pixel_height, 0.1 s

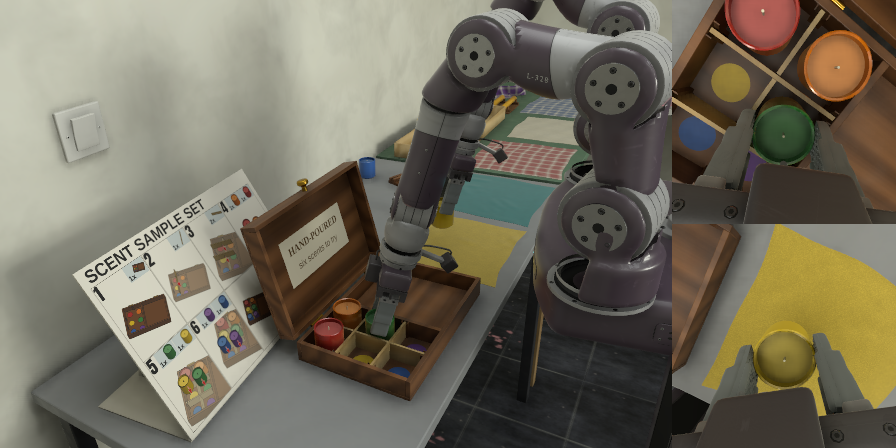R 204 520 1111, -26 96 -3, -12 0 99, 51. L 42 592 802, -26 96 3, 10 0 99, 51. Base. Camera 650, -3 45 89, 100 6 0

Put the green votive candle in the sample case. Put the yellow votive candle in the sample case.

R442202131500500500490 L379318056500500500515 B500500500
